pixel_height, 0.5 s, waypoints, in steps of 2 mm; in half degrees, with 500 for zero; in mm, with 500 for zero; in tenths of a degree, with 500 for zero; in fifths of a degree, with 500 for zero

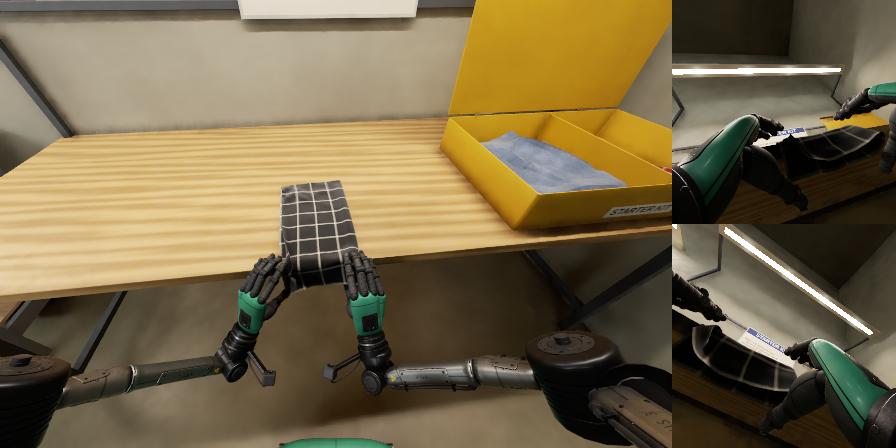R 29 484 331, -25 -1 97, 1 -100 -1, 96, tips 16 -12 123, 21 106 124, 4 106 125, -13 107 122, -27 101 104. L -118 491 322, 56 -7 82, 3 100 6, 96, tips 15 13 123, 22 -106 124, 4 -106 125, -13 -107 122, -28 -104 102. Base. Head 0 36. Camera 1279, 0 70 72, 100 0 0

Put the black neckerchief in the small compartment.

R346268399504500501498t500507502i500494502m500496500r500494500l499498501 L291271397500499500498t500492502i499505501m500503500r500507500l499500500 B500500500
